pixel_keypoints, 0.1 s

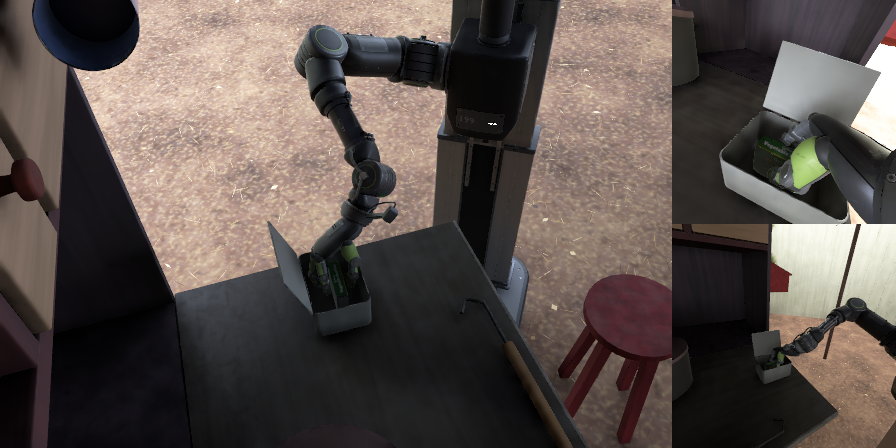R 2 115 1167, 18 92 34, -97 23 -11, 35, tips 16 24 113, 25 74 114, 6 76 114, -11 77 112, -27 75 99. Camera 1877, -7 -69 -72

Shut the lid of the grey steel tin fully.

R489502500513583500487592500t500500500i500502500m500500500r500500500l500503499
